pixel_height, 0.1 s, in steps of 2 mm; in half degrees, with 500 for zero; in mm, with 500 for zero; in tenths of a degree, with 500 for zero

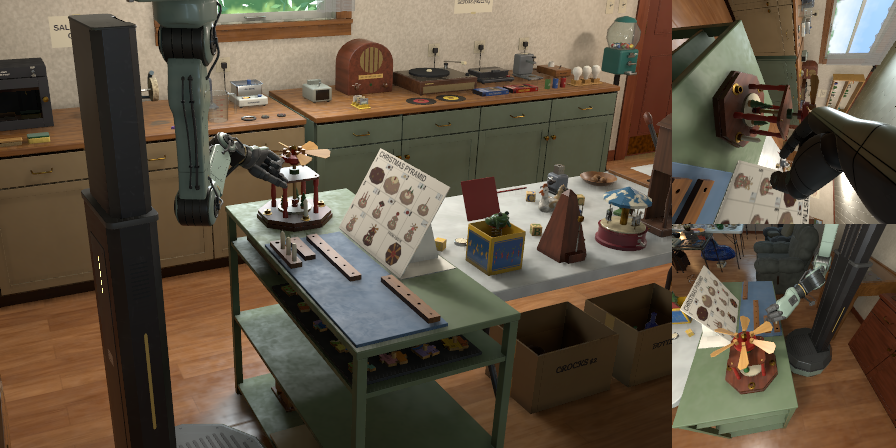R -161 774 2233, 80 60 4, -1 -5 100, 12, tips 19 34 149, 20 78 150, 8 52 89, -13 49 79. Base. Camera 1772, 0 38 92, 100 -1 0

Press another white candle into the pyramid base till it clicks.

R277187491500519499499t500501500i500500500m500500500r500500500 B500500500
